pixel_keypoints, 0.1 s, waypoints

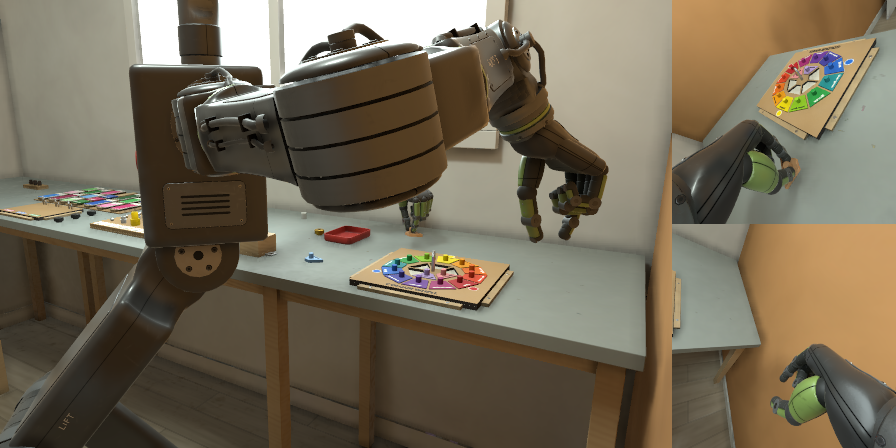R 264 7 613, 1 97 23, 97 -7 23, 13, tips 15 27 124, 15 67 125, 7 44 74, -10 40 66, -22 39 60. L 199 8 1327, 1 97 23, -53 -19 83, 0, tips 15 -36 124, 17 -58 126, 6 -44 69, -10 -40 61, -21 -40 55. Base. Camera 372, 0 -97 -23

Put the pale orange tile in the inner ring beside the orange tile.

R722359498703509499723507498t500500500i500499500m500500500r500500500l500500500 L579423477573491481580493476t501491497i501509497m500500499r500500498l500500499 B500500500
